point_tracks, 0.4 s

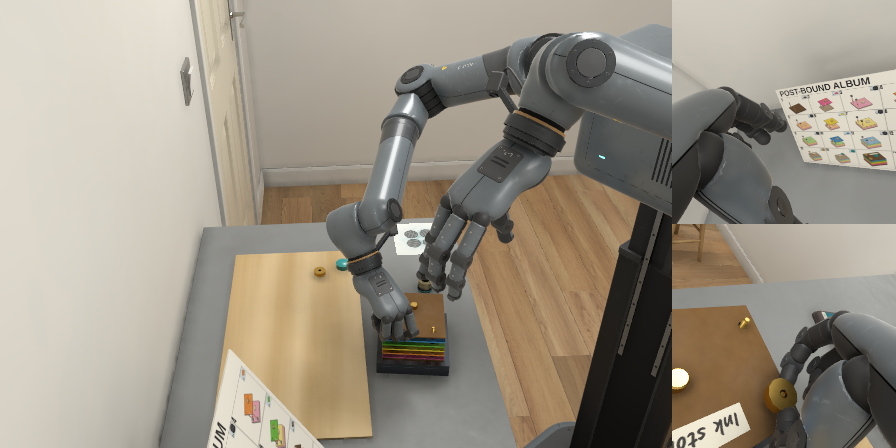R 104 203 1310, 4 81 58, 54 47 -70, 5, tips 14 30 106, 25 61 107, 6 44 72, -13 40 63. L 152 33 800, 3 82 58, 79 -37 49, 96, tips 17 13 122, 29 -106 123, 6 -107 125, -18 -107 121. Base. Camera 1858, -3 -82 -58
0: (391.7, 283.4, 1.240)
1: (387.3, 329.0, 1.318)
2: (395.4, 337.0, 1.301)
3: (0.014, 0.030, 0.106)
4: (0.025, 0.061, 0.107)
5: (0.006, 0.044, 0.072)
6: (-0.013, 0.040, 0.063)
10: (478.8, 159.8, 0.731)
11: (503.8, 232.7, 0.828)
12: (432.1, 272.9, 0.772)
13: (0.017, 0.013, 0.122)
14: (0.029, -0.106, 0.123)
15: (0.006, -0.107, 0.125)
16: (-0.018, -0.107, 0.121)
base: (0.000, 0.000, 0.000)

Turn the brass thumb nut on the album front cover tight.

0: (391.4, 281.1, 1.244)
1: (391.6, 327.1, 1.321)
2: (390.2, 334.6, 1.305)
3: (0.020, 0.049, 0.098)
4: (0.023, 0.042, 0.098)
5: (0.006, 0.044, 0.067)
6: (-0.013, 0.040, 0.058)
10: (479.8, 159.5, 0.731)
11: (504.7, 232.5, 0.828)
12: (433.0, 272.6, 0.772)
